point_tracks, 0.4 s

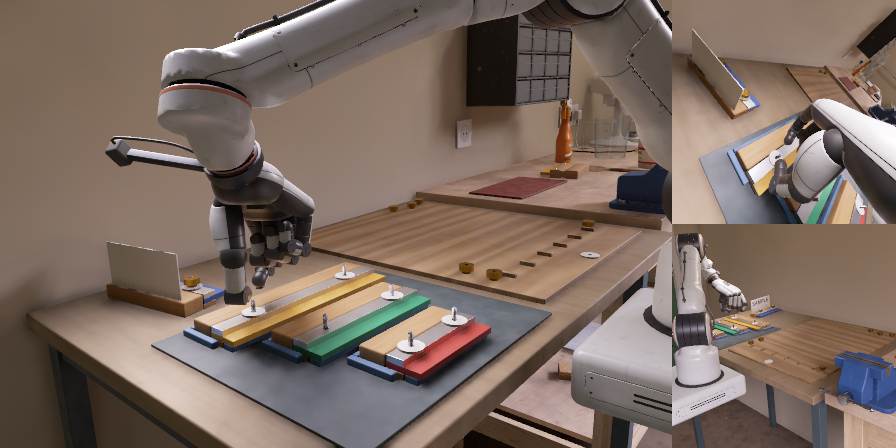R -107 94 739, 4 97 24, 22 -24 95, 18, tips 24 39 155, 24 94 157, 9 63 91, -14 60 81, -31 58 74. Camera 317, -4 -97 -24
0: (246.5, 205.2, 0.711)
1: (248.0, 300.1, 0.721)
2: (258.5, 289.6, 0.758)
3: (0.024, 0.039, 0.155)
4: (0.024, 0.094, 0.157)
5: (0.009, 0.063, 0.091)
6: (-0.014, 0.060, 0.081)
7: (-0.031, 0.058, 0.074)

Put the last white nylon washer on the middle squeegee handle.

0: (280.2, 166.3, 0.720)
1: (279.8, 260.5, 0.731)
2: (292.4, 252.1, 0.766)
3: (0.024, 0.038, 0.155)
4: (0.024, 0.095, 0.156)
5: (0.009, 0.062, 0.104)
6: (-0.014, 0.058, 0.091)
7: (-0.031, 0.057, 0.082)
